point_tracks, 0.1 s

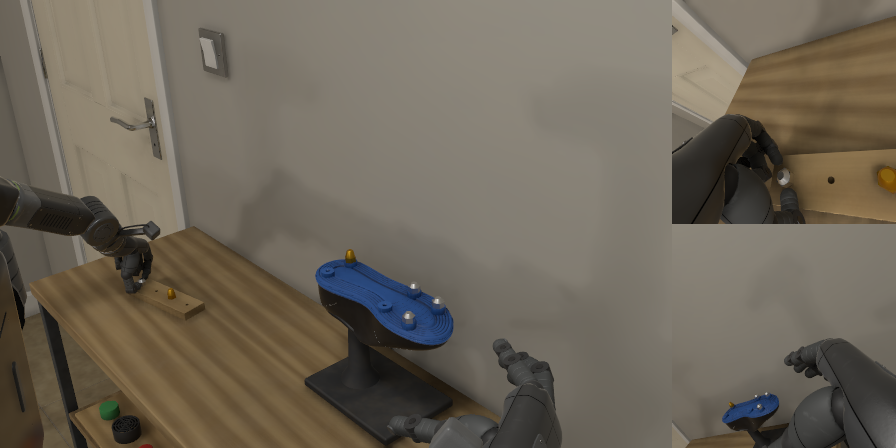R 104 144 687, -42 -15 89, 82 -47 31, 96, tips 15 -12 123, 21 106 124, 4 106 125, -13 107 122, -28 104 102. L -395 125 1601, 6 90 43, -17 43 -89, 15, tips 18 -26 106, 17 -68 107, 7 -44 74, -10 -40 66, -21 -39 59. Base. Camera 785, -6 -90 -43
0: (546.0, 443.1, 0.580)
1: (401.3, 425.1, 0.669)
2: (504.9, 353.0, 0.706)
3: (0.015, -0.012, 0.123)
4: (0.021, 0.106, 0.124)
5: (0.004, 0.106, 0.125)
6: (-0.013, 0.107, 0.122)
7: (-0.028, 0.104, 0.102)
10: (130.0, 231.7, 1.549)
11: (136.7, 289.2, 1.585)
12: (143.4, 280.6, 1.616)
13: (0.018, -0.026, 0.106)
14: (0.017, -0.068, 0.107)
15: (0.007, -0.044, 0.074)
16: (-0.010, -0.040, 0.066)
17: (-0.021, -0.039, 0.059)
base: (0.000, 0.000, 0.000)

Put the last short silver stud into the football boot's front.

0: (546.2, 442.8, 0.581)
1: (401.5, 424.7, 0.670)
2: (505.0, 352.8, 0.706)
10: (130.5, 232.2, 1.550)
11: (136.5, 289.9, 1.585)
12: (143.3, 281.2, 1.616)
14: (0.017, -0.068, 0.108)
17: (-0.021, -0.040, 0.059)
